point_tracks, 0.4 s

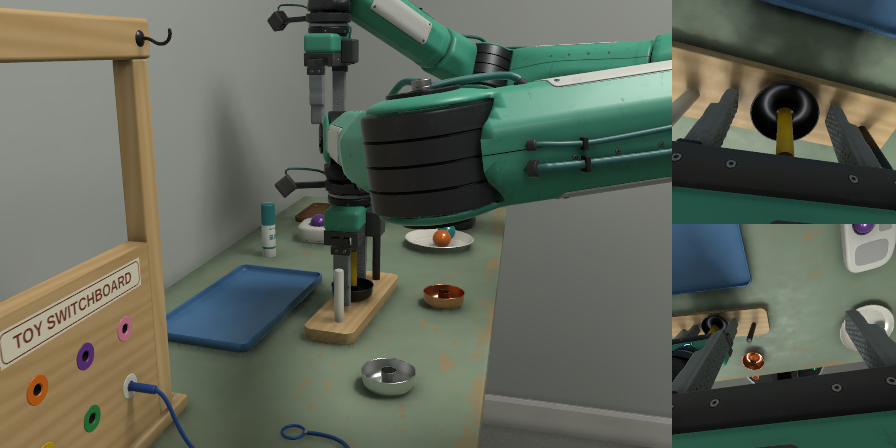R -11 -179 1059, 0 97 26, 27 -25 93, 110. L 21 87 933, 1 97 25, 27 -25 93, 82. Camera 360, 0 -97 -26
0: (327.6, 33.7, 1.028)
1: (316.1, 115.6, 0.999)
2: (338.7, 108.0, 1.120)
10: (350.2, 201.4, 0.902)
11: (358.7, 272.9, 0.980)
12: (340.9, 297.1, 0.885)

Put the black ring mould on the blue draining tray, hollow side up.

0: (327.6, 33.8, 1.028)
1: (316.1, 115.6, 0.999)
2: (338.7, 108.1, 1.120)
10: (350.6, 205.7, 0.904)
11: (358.8, 276.5, 0.982)
12: (341.0, 301.2, 0.887)
